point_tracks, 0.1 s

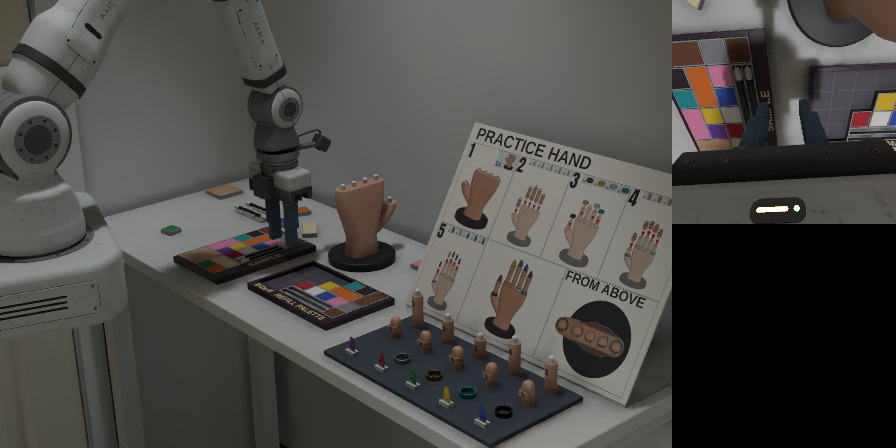R -89 18 1875, 4 94 35, 65 24 -72, 33. Base. Camera 737, -4 -93 -35
0: (278.0, 165.7, 1.833)
1: (272.6, 229.9, 1.894)
2: (292.2, 237.7, 1.856)
base: (0.000, 0.000, 0.000)

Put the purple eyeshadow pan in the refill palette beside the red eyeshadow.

0: (273.6, 154.6, 1.892)
1: (267.9, 216.9, 1.954)
2: (287.4, 224.3, 1.917)
